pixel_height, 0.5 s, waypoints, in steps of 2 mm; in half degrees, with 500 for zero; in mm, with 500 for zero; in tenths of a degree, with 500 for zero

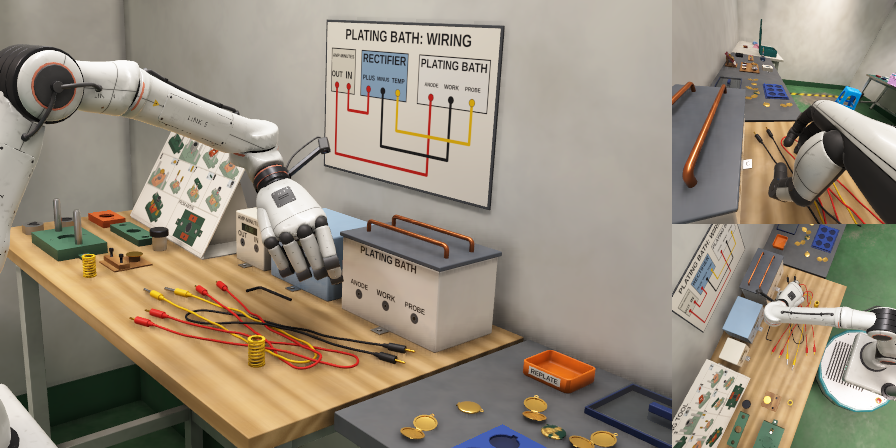R 9 432 1223, 43 90 -4, 16 -12 -98, 20, tips 23 36 155, 24 92 156, 9 62 106, -14 57 94, -30 55 85. Base. Camera 1323, 1 26 97, 100 -2 0

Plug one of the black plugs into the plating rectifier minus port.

R369331420514526501496t501505499i500501500m500500500r500500500l500500500 B500500500
